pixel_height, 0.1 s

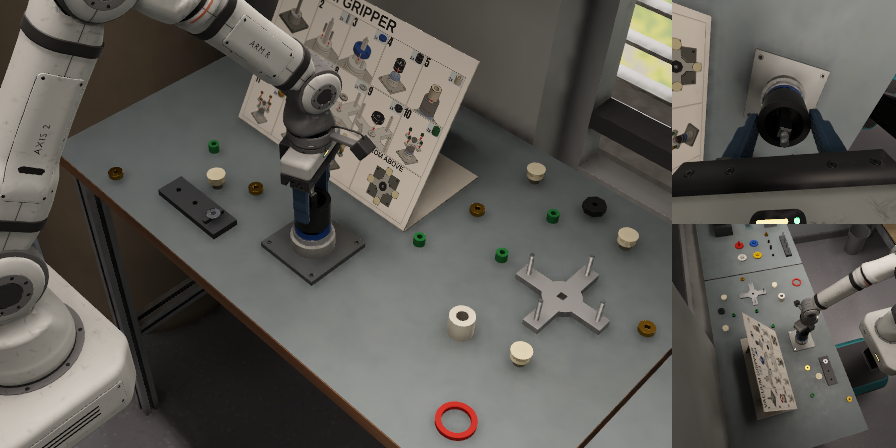R -40 967 1007, -1 100 -1, -41 -1 -91, 58. Base. Camera 1068, 0 71 70, 100 0 0

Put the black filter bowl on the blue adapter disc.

R311202100500485500497
